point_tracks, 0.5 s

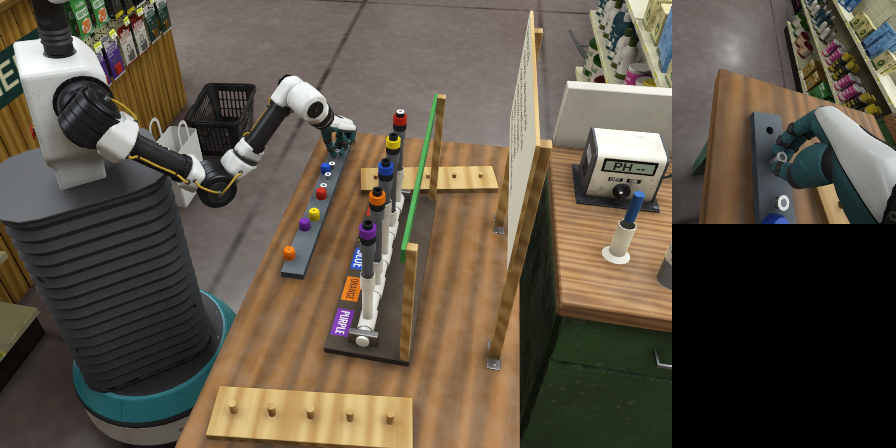R 0 -196 1554, 3 76 65, 69 -49 54, 5, tips 15 38 125, 24 58 126, 6 57 125, -10 41 61, -21 41 55. Base. Camera 906, -3 -76 -65
0: (333.5, 110.3, 1.475)
1: (332.0, 151.9, 1.547)
2: (338.3, 148.0, 1.560)
3: (0.015, 0.038, 0.125)
4: (0.024, 0.058, 0.126)
5: (0.006, 0.057, 0.125)
6: (-0.010, 0.041, 0.061)
7: (-0.021, 0.041, 0.055)
base: (0.000, 0.000, 0.000)

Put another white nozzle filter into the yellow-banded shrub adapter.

0: (343.2, 90.1, 1.408)
1: (341.7, 133.9, 1.482)
2: (347.1, 130.7, 1.492)
3: (0.016, 0.045, 0.123)
4: (0.023, 0.054, 0.125)
5: (0.006, 0.054, 0.125)
